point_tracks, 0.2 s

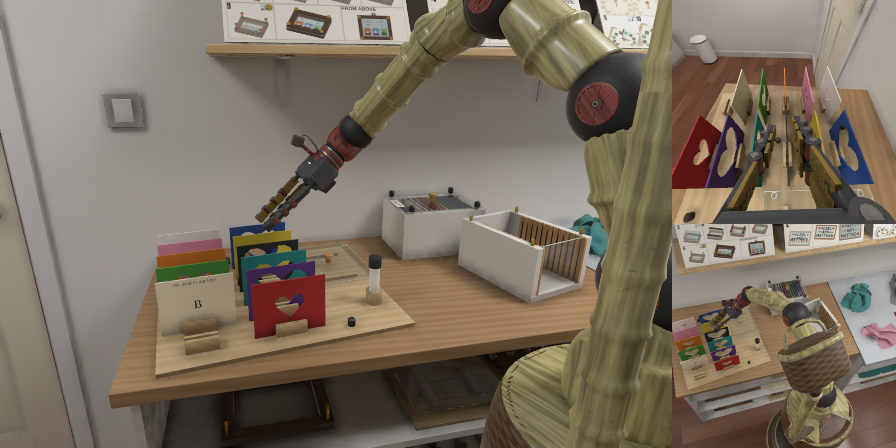R -146 -9 982, -70 72 -2, -34 -31 89, 26. Base. Camera 487, 0 -95 -32
0: (306.9, 180.0, 0.985)
1: (271.3, 222.1, 0.962)
2: (266.9, 215.9, 1.003)
base: (0.000, 0.000, 0.000)

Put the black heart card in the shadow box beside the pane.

0: (302.9, 182.1, 0.986)
1: (266.8, 223.7, 0.964)
2: (262.7, 217.3, 1.005)
